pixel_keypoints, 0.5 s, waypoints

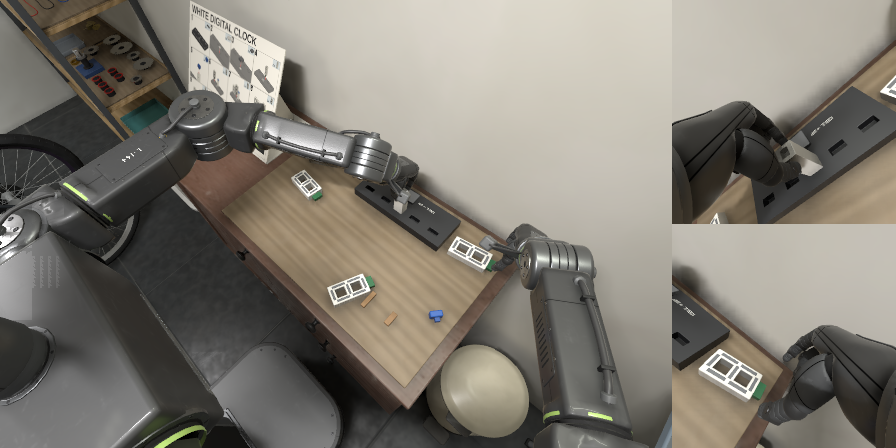R 322 55 638, -8 42 91, 59 -71 38, 39, tips 12 4 104, 13 74 106, 5 36 62, -9 34 56, -18 33 50. L 146 -69 734, 9 53 84, -71 63 -32, 11, tips 12 -23 104, 13 -56 105, 6 -38 53, -9 -36 47, -19 -35 43. Base. Camera 696, -9 -53 -85

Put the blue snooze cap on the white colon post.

R711504484664559488675527485t500500500i500500500m500500500l500500498 L578393398566473393583457399t500511500i500490500m500501509r500502506l500502504 B501499500
